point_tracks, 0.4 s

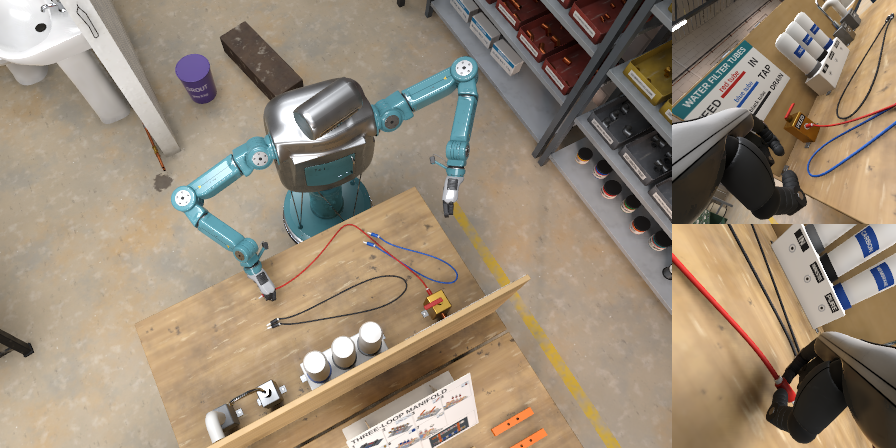R -260 263 1931, -13 55 82, 63 68 -36, 2, tips 18 34 106, 18 57 108, 6 44 64. L 398 -45 1859, 9 68 72, 22 -72 66, 14, tips 18 -27 106, 17 -67 108, 6 -43 74. Base. Camera 1897, -3 -38 -93
0: (265.5, 278.8, 1.832)
1: (263.2, 291.7, 1.935)
2: (266.7, 296.0, 1.927)
3: (0.018, 0.034, 0.106)
4: (0.018, 0.057, 0.108)
5: (0.006, 0.044, 0.064)
10: (448.6, 185.8, 1.772)
11: (446.8, 207.2, 1.870)
12: (446.1, 213.9, 1.848)
13: (0.018, -0.027, 0.106)
14: (0.017, -0.067, 0.108)
15: (0.006, -0.043, 0.074)
base: (0.000, 0.000, 0.000)

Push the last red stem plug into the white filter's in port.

0: (263.4, 274.9, 1.805)
1: (263.1, 289.9, 1.905)
2: (267.0, 293.2, 1.899)
3: (0.018, 0.041, 0.103)
4: (0.019, 0.049, 0.104)
5: (0.006, 0.045, 0.063)
13: (0.017, -0.026, 0.106)
15: (0.006, -0.043, 0.073)
